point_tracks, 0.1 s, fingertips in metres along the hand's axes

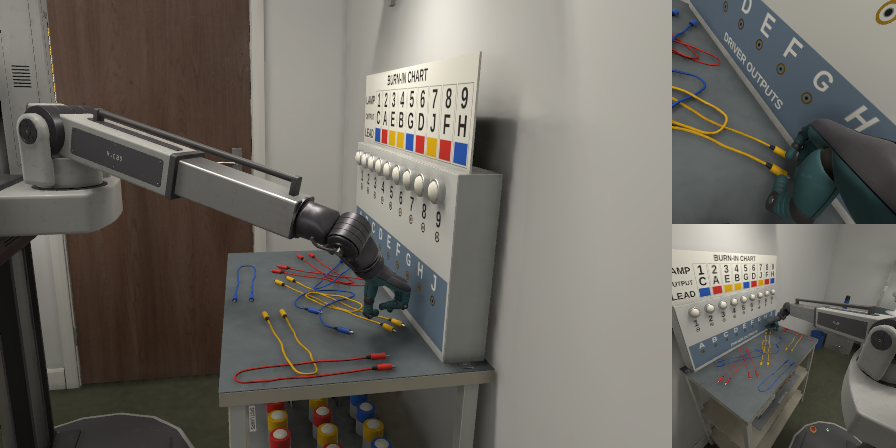R 100 197 1052, -4 96 27, 83 -12 55, 8, tips 17 29 104, 18 68 105, 6 36 87, -9 31 78, -18 32 70. Base. Camera 469, 2 -97 -23
0: (385.8, 262.5, 1.020)
1: (376.6, 316.8, 1.045)
2: (386.8, 313.9, 1.060)
3 thumb: (0.017, 0.029, 0.104)
4 index: (0.018, 0.068, 0.105)
5 middle: (0.006, 0.036, 0.087)
6 ring: (-0.009, 0.031, 0.078)
7 little: (-0.018, 0.032, 0.070)
base: (0.000, 0.000, 0.000)

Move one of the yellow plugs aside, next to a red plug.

0: (391.0, 270.0, 1.024)
1: (381.7, 324.0, 1.048)
2: (392.1, 321.1, 1.063)
6 ring: (-0.009, 0.031, 0.077)
7 little: (-0.018, 0.033, 0.071)
